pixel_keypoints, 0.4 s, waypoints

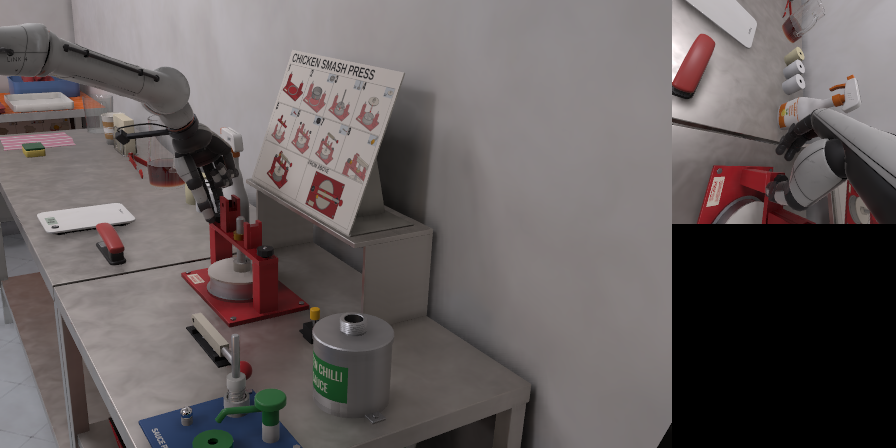R -267 -29 1534, 32 93 15, 1 -17 99, 50, tips 23 27 178, 34 98 178, 9 98 178, -14 57 94, -30 55 85. Base. Camera 615, 2 -95 -33

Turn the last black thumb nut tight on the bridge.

R355397509370478512375472507t501508499i500500500r500500499l500500500 B500500500
